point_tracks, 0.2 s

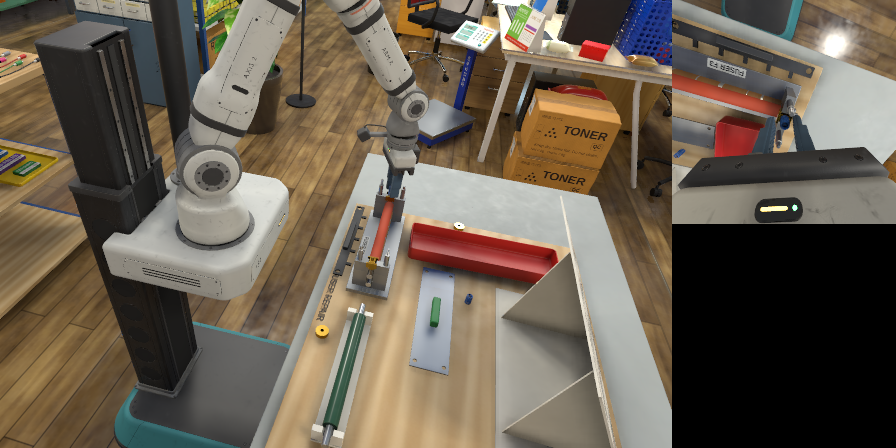R 137 -86 1103, -7 77 63, -15 -63 76, 25. Base. Camera 733, 7 -77 -63
0: (399.4, 143.7, 1.027)
1: (394.0, 192.9, 1.086)
2: (389.5, 182.2, 1.120)
base: (0.000, 0.000, 0.000)

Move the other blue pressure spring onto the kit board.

0: (399.4, 143.8, 1.027)
1: (393.2, 191.0, 1.092)
2: (390.3, 184.2, 1.114)
